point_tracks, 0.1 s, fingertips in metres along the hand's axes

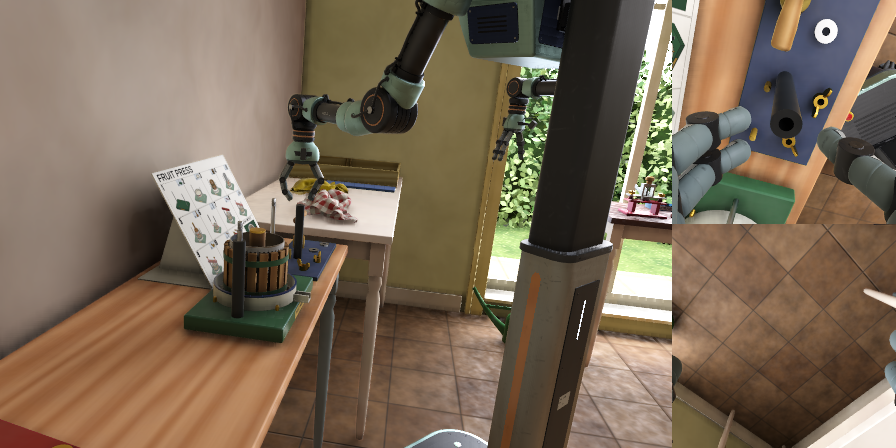R 622 -243 1767, -7 97 25, -78 10 -61, 126, tips 0 -75 146, 12 74 147, -12 74 147. L -98 -81 1367, -7 97 25, 99 4 12, 42, tips 0 30 146, 12 -29 147, -12 -29 147. Base. Camera 1228, 7 -97 -25
0: (514.2, 120.9, 1.738)
1: (520.0, 154.8, 1.812)
2: (496.8, 155.3, 1.722)
3 thumb: (0.000, -0.075, 0.146)
4 index: (0.012, 0.074, 0.147)
5 middle: (-0.012, 0.074, 0.147)
10: (301.8, 150.2, 1.337)
11: (310.5, 194.2, 1.371)
12: (288.2, 193.1, 1.363)
13 thumb: (0.000, 0.030, 0.146)
14 index: (0.012, -0.029, 0.147)
15 middle: (-0.012, -0.029, 0.147)
base: (0.000, 0.000, 0.000)

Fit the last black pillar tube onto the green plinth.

0: (514.3, 120.9, 1.738)
1: (520.1, 154.8, 1.812)
2: (496.9, 155.3, 1.722)
10: (302.1, 155.9, 1.341)
11: (309.7, 199.6, 1.374)
12: (289.4, 198.6, 1.367)
13 thumb: (0.000, 0.025, 0.144)
14 index: (0.012, -0.024, 0.146)
15 middle: (-0.012, -0.025, 0.146)
